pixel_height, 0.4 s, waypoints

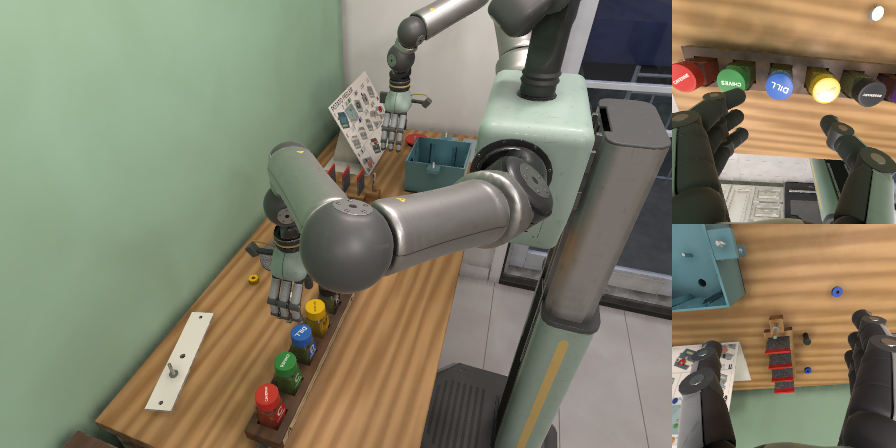R 159 589 1220, -1 100 1, -37 0 -93, 126, tips 0 -75 145, 23 74 147, 0 74 147, -23 74 147. L -110 649 612, 0 100 0, 35 0 94, 79, tips 0 47 145, 23 -46 147, 0 -49 147, -23 -46 146. Base. Camera 859, -3 60 80, 100 5 0

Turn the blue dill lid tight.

R396135269 L305285234499408499512t500508500i500493500m500495500r500493500 B500500500
